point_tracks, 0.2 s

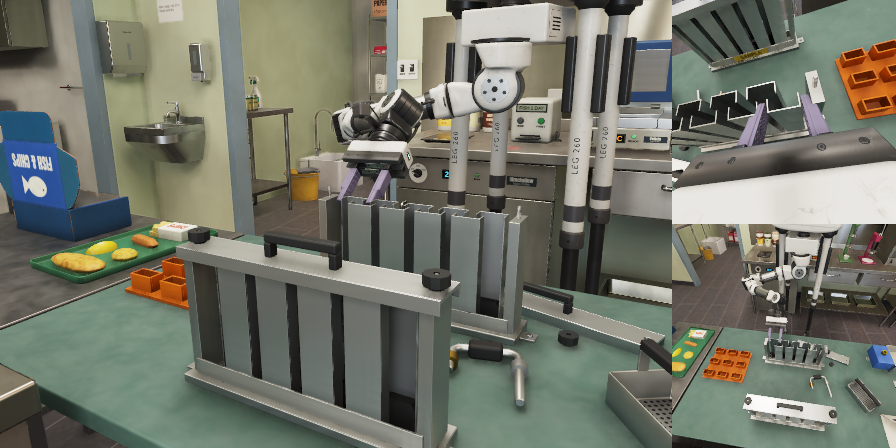R 37 -41 932, -39 78 -49, -85 -10 52, 46. Base. Camera 387, -3 -96 -27
0: (381.5, 148.7, 0.991)
1: (373.9, 200.5, 0.914)
2: (340.1, 197.5, 0.949)
base: (0.000, 0.000, 0.000)

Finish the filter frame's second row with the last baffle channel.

0: (390.4, 130.7, 0.998)
1: (386.0, 180.9, 0.919)
2: (346.7, 178.2, 0.959)
